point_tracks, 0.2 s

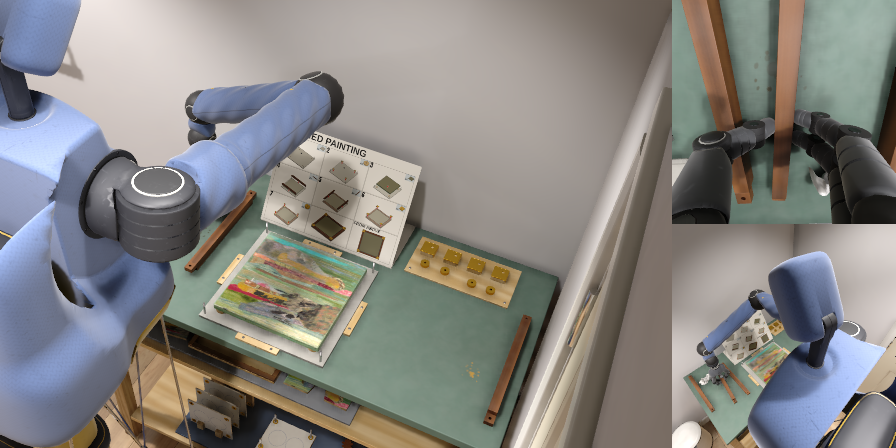R -374 -44 2231, -5 72 70, -84 -40 36, 19, tips 0 -22 175, 15 20 177, -15 20 177. Base. Camera 1571, 5 -72 -70
0: (204.9, 176.9, 2.148)
1: (213.1, 210.5, 2.224)
2: (202.7, 205.3, 2.238)
3: (0.000, -0.022, 0.175)
4: (0.015, 0.020, 0.177)
5: (-0.015, 0.020, 0.177)
base: (0.000, 0.000, 0.000)

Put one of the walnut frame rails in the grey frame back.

0: (204.9, 176.8, 2.147)
1: (210.9, 209.3, 2.227)
2: (204.8, 206.2, 2.235)
3: (0.000, -0.001, 0.167)
4: (0.015, 0.003, 0.171)
5: (-0.015, 0.003, 0.171)
